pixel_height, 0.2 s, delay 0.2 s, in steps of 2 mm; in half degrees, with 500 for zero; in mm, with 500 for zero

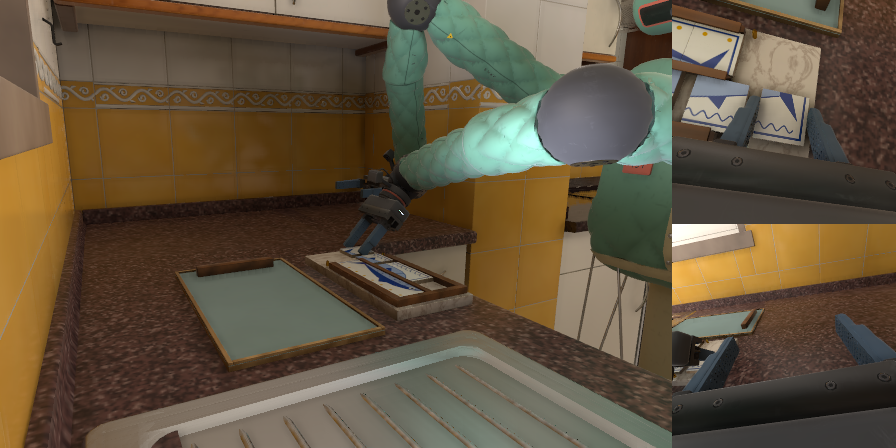R 42 149 1186, -85 1 -52, -52 -7 85, 110. L 45 244 955, -61 73 -32, -46 0 89, 54. Camera 1189, 0 20 98, 100 0 0

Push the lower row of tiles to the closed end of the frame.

R351188520500500500500 L356246472500500500515
